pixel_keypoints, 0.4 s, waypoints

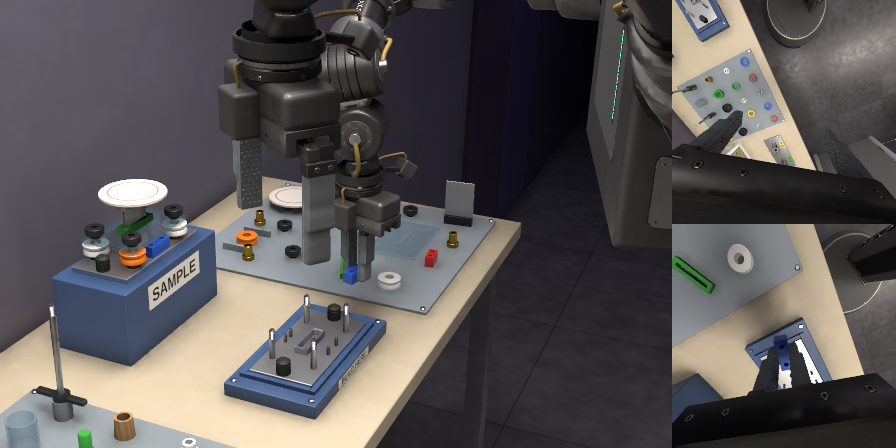R 30 64 1430, -1 91 41, 78 27 -57, 15. L -44 -4 817, -1 91 41, 49 36 -80, 110. Camera 728, 1 -91 -41

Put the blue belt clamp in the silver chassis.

R501477437490599436509605442 L443274499483537499411450499
